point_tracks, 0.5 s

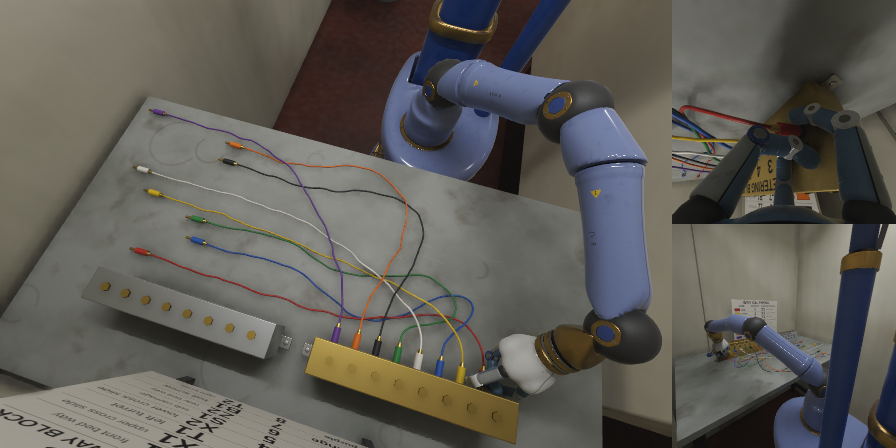R 267 287 572, -40 58 71, -15 72 -67, 24, tips 0 29 103, 14 6 139, -14 8 138. Base. Camera 676, 2 -35 -94
0: (532.3, 358.8, 0.487)
1: (475.5, 363.5, 0.587)
2: (479.5, 388.5, 0.557)
3: (0.000, 0.029, 0.103)
4: (0.014, 0.006, 0.139)
5: (-0.014, 0.008, 0.138)
base: (0.000, 0.000, 0.000)

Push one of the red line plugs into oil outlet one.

0: (538.1, 348.8, 0.485)
1: (479.6, 352.3, 0.588)
2: (484.9, 383.1, 0.551)
3: (0.000, 0.028, 0.101)
4: (0.022, 0.012, 0.146)
5: (-0.021, 0.011, 0.145)
